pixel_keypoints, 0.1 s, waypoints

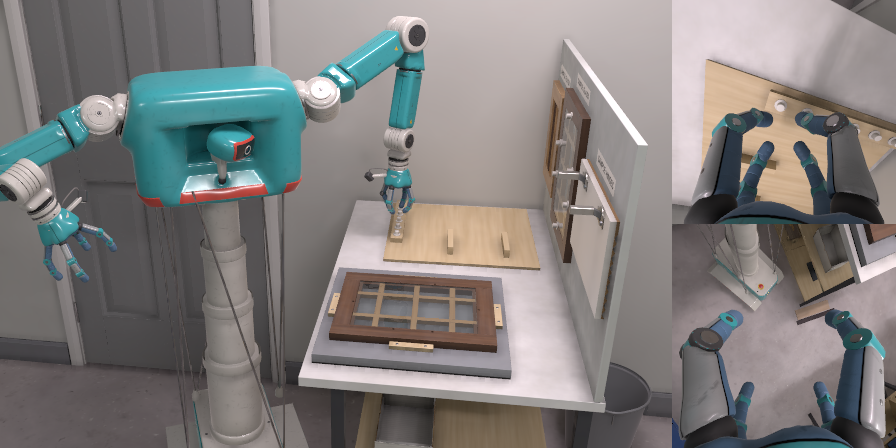R -525 78 1530, 39 75 53, 25 47 -85, 112, tips 0 -63 123, 63 0 123, 0 62 123, -63 0 123. L 182 -50 2176, 1 90 43, -83 -23 51, 37, tips 0 26 123, 25 0 123, 0 -25 123, -25 0 123. Base. Camera 1769, -1 -91 -41

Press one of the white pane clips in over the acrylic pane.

R216490499251530501249581498t500500500i500500500m500500500r499500500 L560433507551486505566491508t500500499i500500500m500500500r500500500 B500500500
